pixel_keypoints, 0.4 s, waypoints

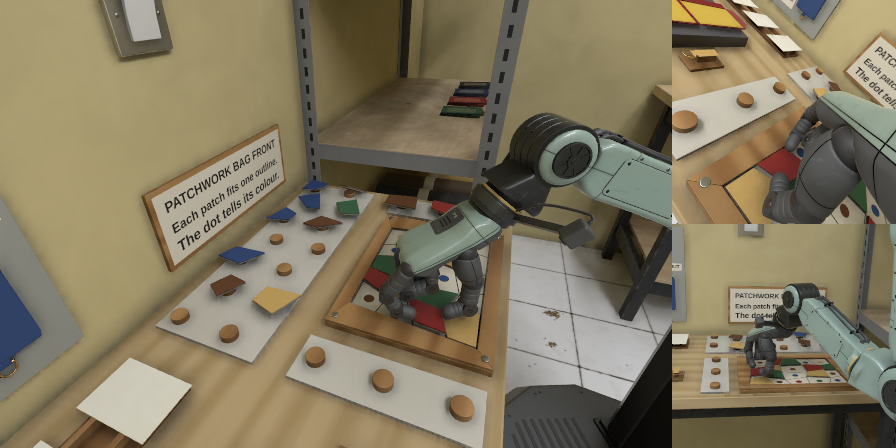R 127 129 499, 2 89 46, -100 1 2, 20, tips 22 29 129, 23 82 131, 8 54 76, -13 51 67. Base. Camera 384, -4 -85 -53

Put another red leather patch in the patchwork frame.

R599528504598639503580639503t500506498i501494498m500499501r500499501 B500500500
